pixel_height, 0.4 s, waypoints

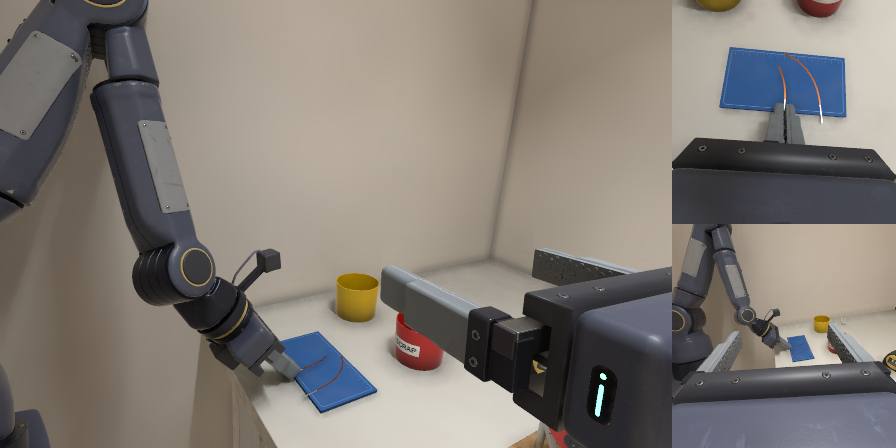R 94 97 232, -43 10 90, 90 2 43, 110. L -48 367 514, 55 76 34, 52 0 -85, 2. Camera 384, 2 28 96, 100 -6 0

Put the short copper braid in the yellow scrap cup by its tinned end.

R484276288 L288362022502503500498
